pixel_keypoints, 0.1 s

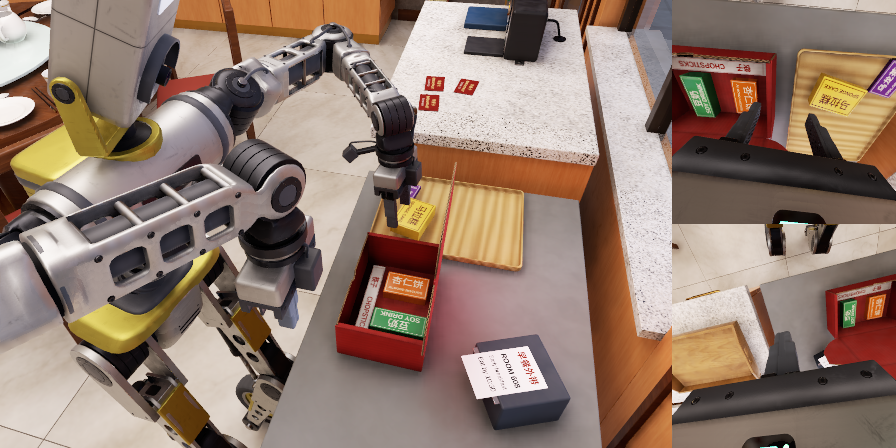R -58 111 599, 4 73 69, 28 -67 69, 0. L 125 -28 988, 13 75 64, 43 -63 65, 63. Base. Camera 1600, -4 -73 -69

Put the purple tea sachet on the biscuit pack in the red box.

R439532500448647497455624502 L553390553563446546549481549 B500500500
